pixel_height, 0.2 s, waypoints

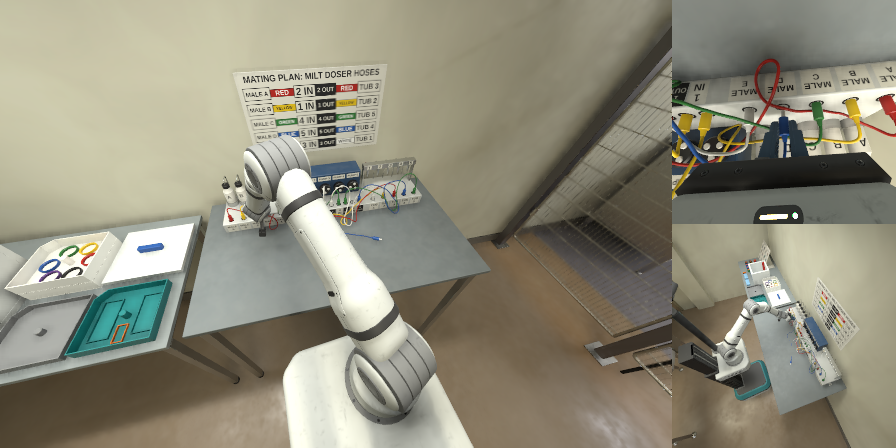R -297 658 697, -16 68 71, -98 -1 -22, 13. Base. Head -17 47. Camera 747, 0 73 68, 100 0 0

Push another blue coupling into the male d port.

R267207091500500500487 B500500500 E500499
